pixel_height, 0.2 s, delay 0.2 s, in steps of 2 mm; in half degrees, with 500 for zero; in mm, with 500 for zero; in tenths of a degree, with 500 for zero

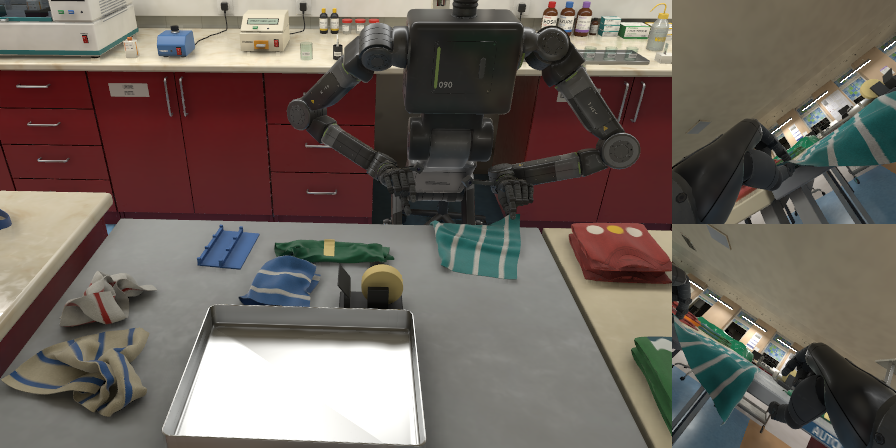R 188 698 1288, 17 49 -85, 10 -87 -48, 27, tips 15 18 124, 15 76 125, 7 43 75, -10 40 66, -21 40 59. L 437 703 1231, -5 46 -88, 3 89 46, 0, tips 16 -40 124, 17 -54 125, 7 -45 63, -10 -43 56, -22 -42 51. Base. Camera 1520, 0 51 86, 100 0 0

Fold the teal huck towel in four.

R417203408496485499501t500500500i500500500m500500500r500500499l500500500 L511212410496506500500t500489496i502510496m500500500r500501499l500500500 B500500500
